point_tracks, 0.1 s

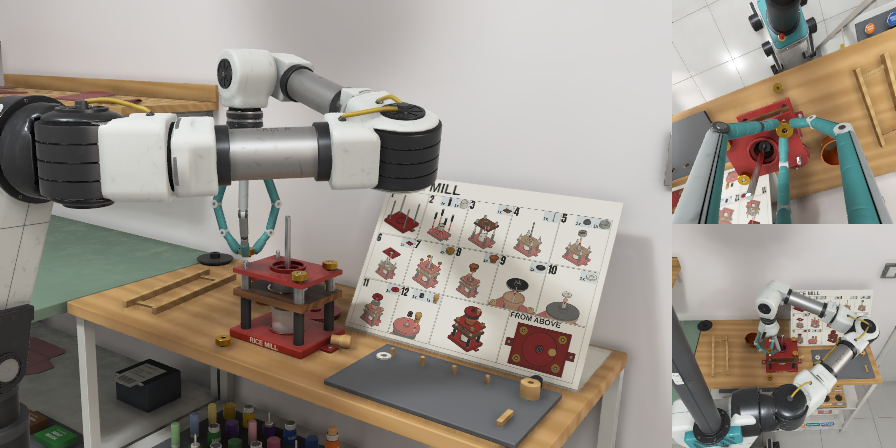R -153 42 1205, -2 97 22, -7 -22 97, 19, tips 0 -14 197, 13 7 198, -16 8 198. Base. Camera 471, 2 -97 -22
0: (244.2, 177.8, 1.178)
1: (243.9, 250.9, 1.186)
2: (245.2, 245.0, 1.224)
3: (0.000, -0.014, 0.197)
4: (0.013, 0.007, 0.198)
5: (-0.016, 0.008, 0.198)
base: (0.000, 0.000, 0.000)

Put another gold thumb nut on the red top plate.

0: (244.0, 178.4, 1.178)
1: (244.1, 250.3, 1.193)
2: (244.9, 246.6, 1.217)
3: (0.000, -0.003, 0.194)
4: (-0.008, 0.000, 0.190)
5: (0.006, -0.003, 0.190)
